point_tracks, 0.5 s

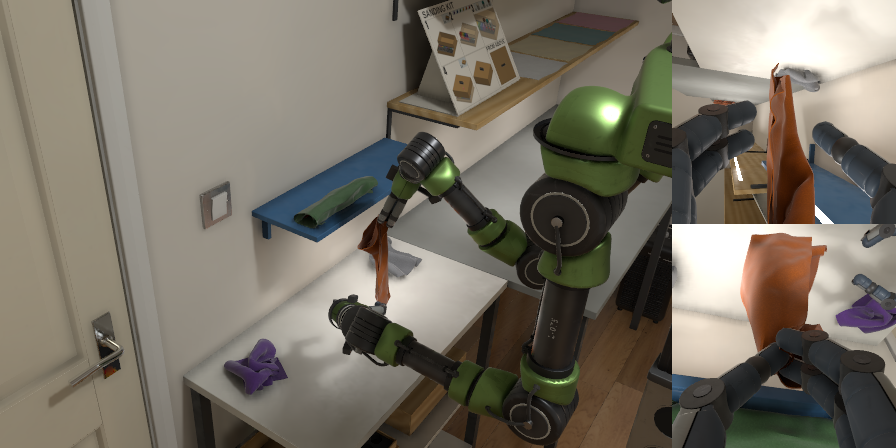R 117 -11 1531, -34 73 60, -31 51 -80, 0, tips 0 -5 146, 12 3 147, -12 2 148. L 65 191 1527, 30 -2 95, -94 -18 29, 40, tips 0 29 145, 12 -28 147, -12 -29 147. Camera 1093, 1 -87 -50
0: (407.1, 178.2, 1.460)
1: (387.0, 215.9, 1.539)
2: (384.8, 220.3, 1.523)
3: (0.000, -0.005, 0.146)
4: (0.012, 0.003, 0.147)
5: (-0.012, 0.002, 0.148)
10: (348.6, 314.0, 1.412)
11: (350.9, 303.4, 1.535)
12: (376.0, 309.2, 1.518)
13: (0.000, 0.029, 0.145)
14: (0.012, -0.028, 0.147)
15: (-0.012, -0.029, 0.147)

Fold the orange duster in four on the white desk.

0: (407.2, 178.1, 1.459)
1: (387.1, 215.8, 1.539)
2: (384.9, 220.2, 1.523)
3: (0.000, 0.008, 0.140)
4: (0.012, -0.005, 0.143)
5: (-0.012, -0.009, 0.142)
10: (359.8, 318.4, 1.444)
11: (362.2, 302.8, 1.565)
12: (383.7, 307.2, 1.551)
13: (0.000, 0.025, 0.145)
14: (0.012, -0.024, 0.147)
15: (-0.012, -0.026, 0.147)
